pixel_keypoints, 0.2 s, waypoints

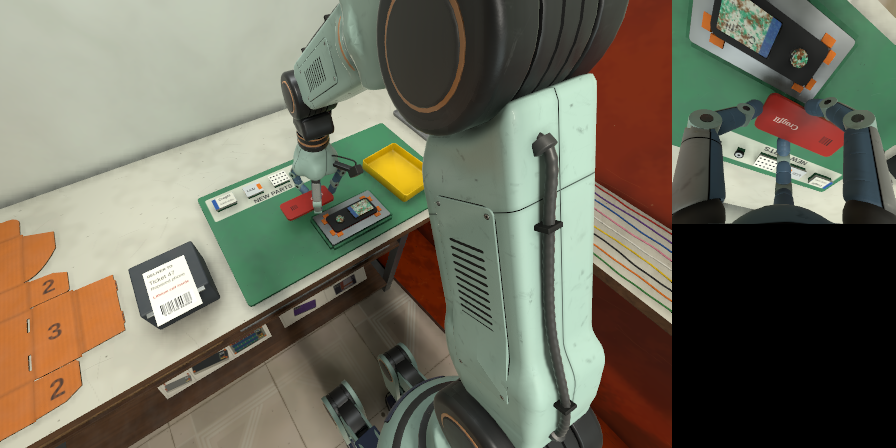R -40 -65 693, 1 59 81, -85 44 -31, 53, tips 0 -35 146, 31 17 146, -30 16 146. Base. Camera 1384, 0 -59 -81

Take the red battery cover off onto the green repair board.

R452406539470456530447472537t500514496i481489493m518492493 B500500500
